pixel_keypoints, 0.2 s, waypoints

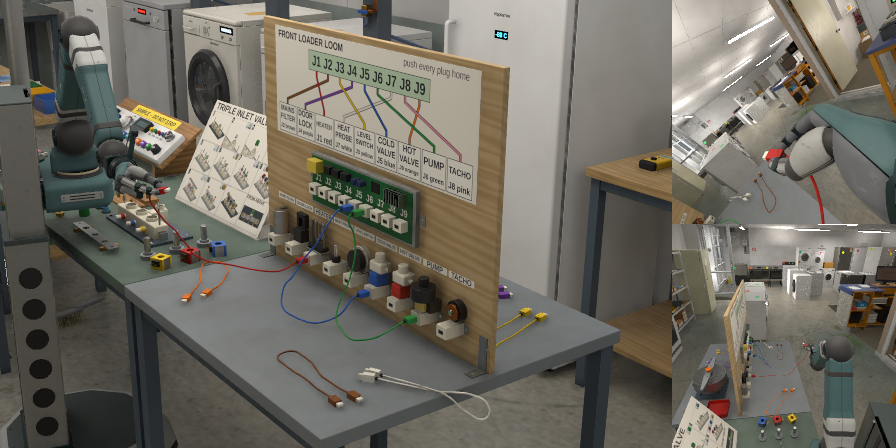R -398 -76 2269, 89 31 -35, -44 34 -83, 5, tips 15 32 124, 16 59 126, 7 45 63. Base. Camera 995, -1 -94 -33

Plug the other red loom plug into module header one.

R278424500324446499319449501t502517494i503482493m500500500 B500500500
